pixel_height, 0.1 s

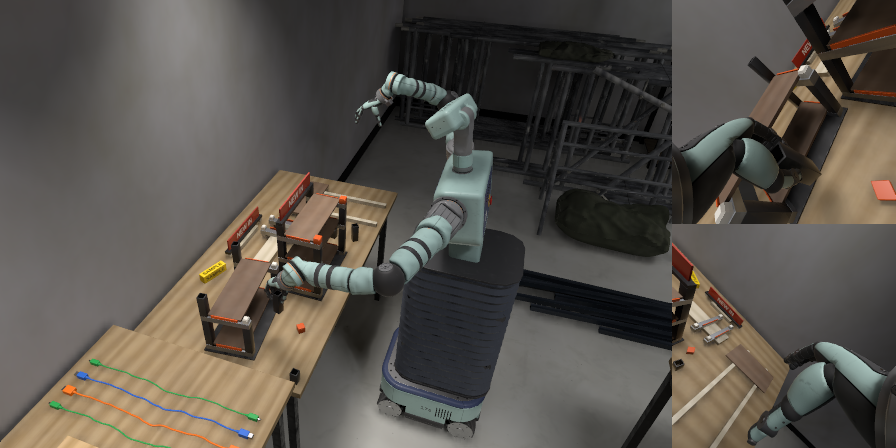R 145 866 1909, 1 100 0, -94 1 34, 81, tips 13 -10 103, 18 89 104, 3 90 105. L -177 1167 1188, -1 100 -1, 82 0 -57, 20, tips 13 -24 104, 17 -56 105, 3 -57 105. Base. Camera 1336, 1 59 81, 100 -1 0

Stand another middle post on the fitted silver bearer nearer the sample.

R368122470500500500500 L275278206501486500486t501486496i500510497m500505498 B500500500
